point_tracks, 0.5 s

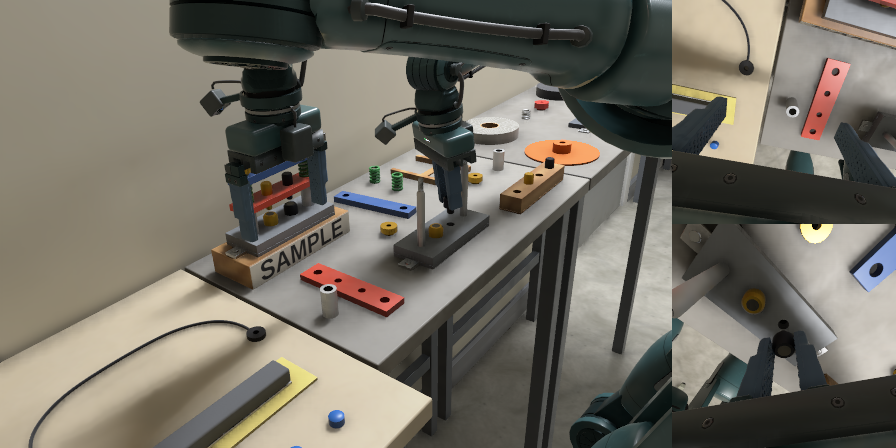R 180 -42 916, 21 85 48, -32 -40 86, 22. L -62 -16 715, 7 89 45, 66 -38 65, 110. Base. Camera 456, -7 -89 -45
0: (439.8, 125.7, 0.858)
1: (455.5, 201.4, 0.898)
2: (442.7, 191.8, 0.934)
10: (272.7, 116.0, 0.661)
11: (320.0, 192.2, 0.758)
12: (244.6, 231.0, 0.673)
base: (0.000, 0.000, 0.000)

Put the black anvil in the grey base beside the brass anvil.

0: (439.7, 137.0, 0.866)
1: (451.9, 208.9, 0.915)
2: (445.8, 204.1, 0.932)
10: (272.5, 116.4, 0.661)
11: (319.8, 192.5, 0.757)
12: (244.4, 231.4, 0.673)
